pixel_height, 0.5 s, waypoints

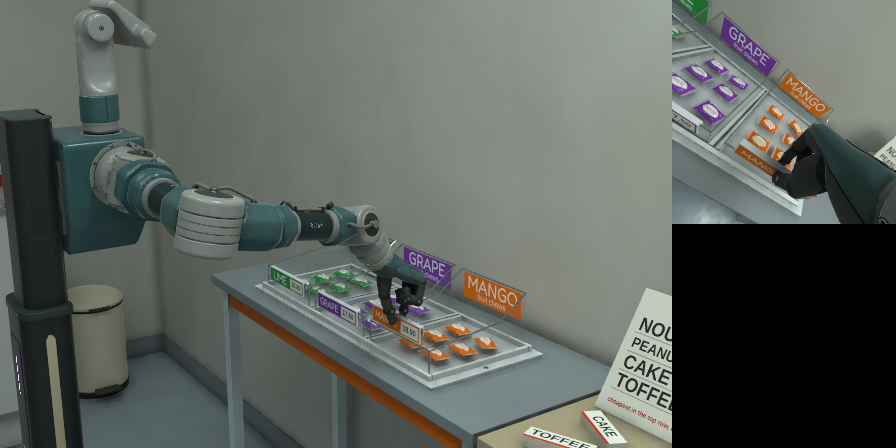R 108 620 1622, 0 100 0, 84 0 54, 0, tips 15 35 125, 16 56 126, 7 44 68, -10 41 61, -21 40 55. Base. Camera 713, 0 26 97, 100 1 0

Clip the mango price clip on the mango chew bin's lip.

R399324073500500498500t501506498i501493498m500500501r500500500l500500500 B500500500
